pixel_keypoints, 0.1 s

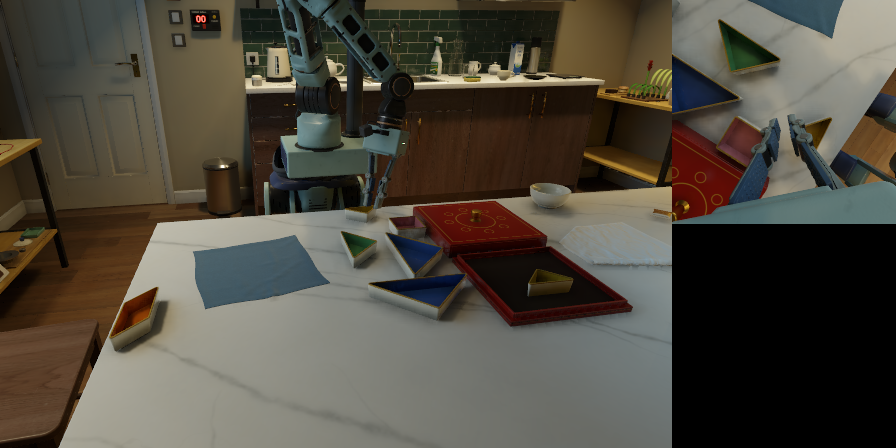R 96 -63 1147, -18 96 22, -85 -27 46, 17. Base. Camera 477, 0 -92 -40

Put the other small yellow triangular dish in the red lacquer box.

R546389525543460524530454523 B500500500
